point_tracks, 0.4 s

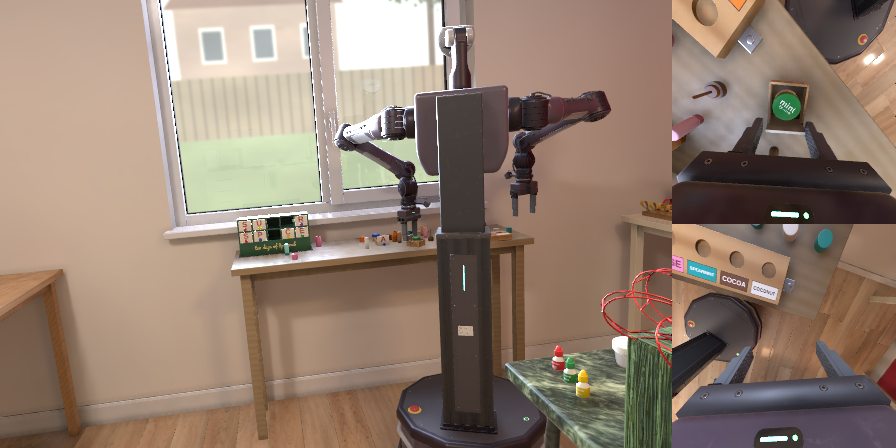R 767 -50 2008, 7 98 18, 87 -15 47, 90. L 316 53 2107, 7 98 17, -68 17 -72, 59. Base. Camera 481, -7 -98 -17
0: (523.1, 181.3, 1.987)
1: (513.7, 212.5, 1.983)
2: (532.4, 208.8, 2.034)
10: (407.7, 207.8, 2.086)
11: (403.7, 237.3, 2.078)
12: (414.2, 233.7, 2.135)
base: (0.000, 0.000, 0.000)

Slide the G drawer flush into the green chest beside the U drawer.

0: (523.0, 181.2, 1.987)
1: (513.7, 212.5, 1.983)
2: (532.4, 208.7, 2.034)
10: (407.7, 208.2, 2.086)
11: (404.6, 237.5, 2.084)
12: (413.2, 234.5, 2.131)
